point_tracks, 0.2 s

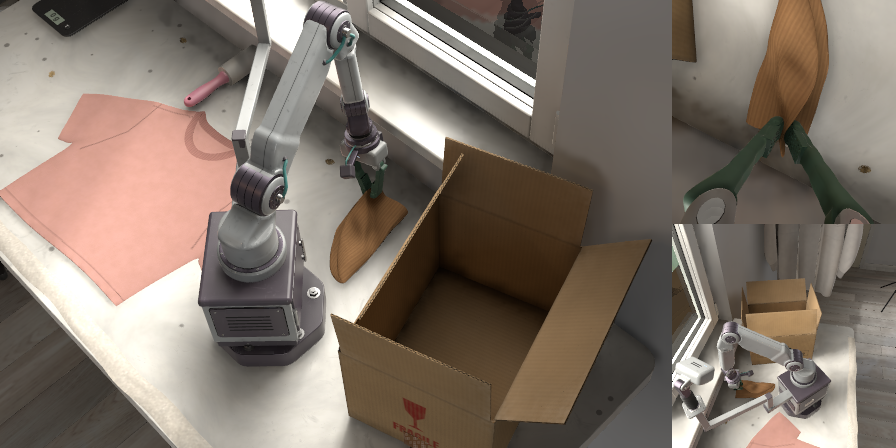R 72 -72 2048, 17 72 67, -78 -32 54, 4. Camera 1685, -8 -59 -80
0: (361.6, 141.7, 1.967)
1: (375.3, 189.4, 2.041)
2: (365.9, 185.8, 2.054)

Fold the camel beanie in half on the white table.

0: (365.9, 139.5, 1.951)
1: (379.7, 187.6, 2.025)
2: (369.6, 183.9, 2.039)
